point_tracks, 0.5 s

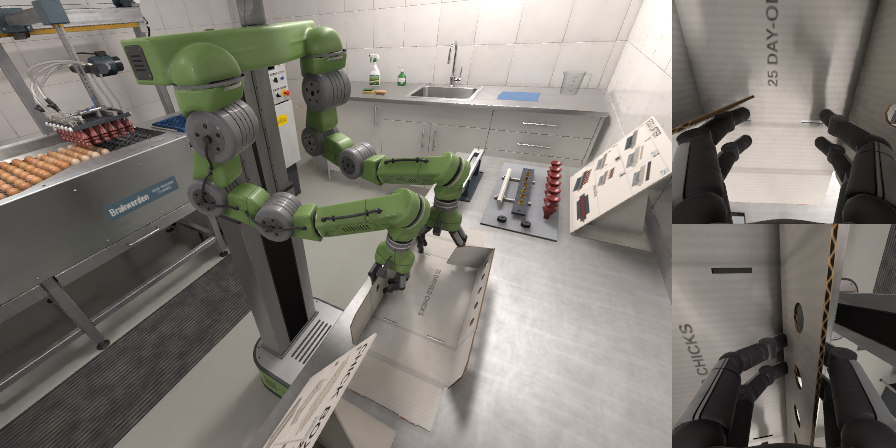R 137 163 797, -5 77 64, -86 -36 36, 0, tips 18 -2 143, 18 11 144, -18 11 144, -18 -1 143. L 302 76 877, 9 82 57, -86 -22 45, 77, tips 18 47 147, 18 -46 147, -18 -47 147, -18 47 147. Base. Camera 623, -8 -82 -57
0: (394.8, 252.3, 0.720)
1: (390.1, 285.7, 0.793)
2: (383.2, 282.5, 0.800)
3: (0.018, -0.002, 0.143)
4: (0.018, 0.011, 0.144)
5: (-0.018, 0.011, 0.144)
6: (-0.018, -0.001, 0.143)
10: (442.7, 214.8, 0.809)
11: (421.5, 244.8, 0.899)
12: (455.4, 253.4, 0.855)
13: (0.018, 0.047, 0.147)
14: (0.018, -0.046, 0.147)
15: (-0.018, -0.047, 0.147)
16: (-0.018, 0.047, 0.147)
base: (0.000, 0.000, 0.000)

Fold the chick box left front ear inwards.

0: (394.4, 255.0, 0.726)
1: (389.4, 287.9, 0.799)
2: (382.6, 284.6, 0.806)
3: (0.018, 0.016, 0.132)
4: (0.018, -0.021, 0.125)
5: (-0.018, -0.021, 0.126)
6: (-0.018, 0.027, 0.123)
10: (448.9, 195.5, 0.889)
11: (428.2, 224.5, 0.979)
12: (459.5, 231.9, 0.936)
14: (0.018, -0.047, 0.147)
